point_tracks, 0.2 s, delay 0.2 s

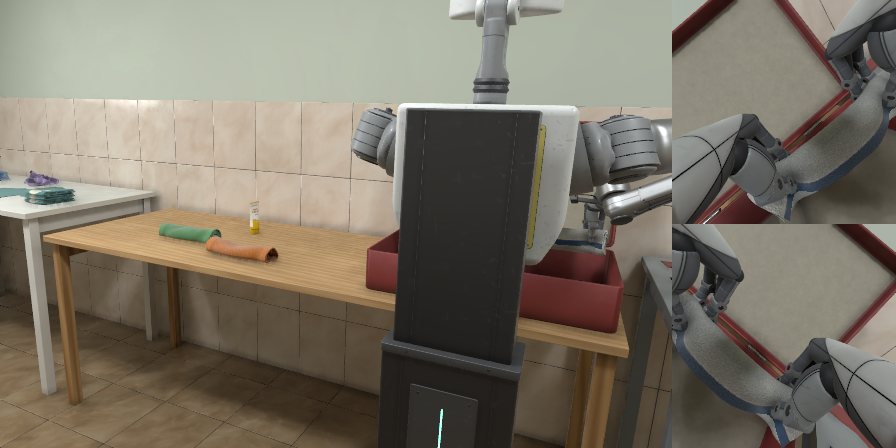R 753 34 1462, 9 89 44, 31 -44 84, 12, tips 15 28 134, 26 56 136, 6 57 138, -12 55 133. L 601 13 1530, 8 89 44, -53 42 -74, 11, tips 15 -30 135, 27 -56 136, 8 -58 139, -12 -55 132. Base. Camera 518, 3 -98 -22
0: (594.2, 197.5, 1.409)
1: (589.0, 237.0, 1.449)
2: (587.7, 232.1, 1.475)
3: (0.015, 0.028, 0.134)
4: (0.026, 0.056, 0.136)
5: (0.006, 0.057, 0.138)
6: (-0.012, 0.055, 0.133)
10: (532.0, 191.7, 1.477)
11: (527.1, 229.3, 1.519)
12: (529.5, 225.1, 1.542)
13: (0.015, -0.030, 0.135)
14: (0.027, -0.056, 0.136)
15: (0.008, -0.058, 0.139)
16: (-0.012, -0.055, 0.132)
base: (0.000, 0.000, 0.000)

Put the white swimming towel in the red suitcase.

0: (591.8, 212.3, 1.435)
1: (586.6, 247.7, 1.490)
2: (585.9, 243.9, 1.506)
3: (0.021, 0.076, 0.113)
4: (0.018, 0.028, 0.122)
5: (0.005, 0.038, 0.128)
6: (-0.011, 0.047, 0.128)
10: (530.5, 206.0, 1.504)
11: (526.7, 240.0, 1.560)
12: (528.3, 236.6, 1.574)
13: (0.022, -0.079, 0.112)
14: (0.017, -0.028, 0.122)
15: (0.005, -0.038, 0.127)
16: (-0.011, -0.046, 0.128)
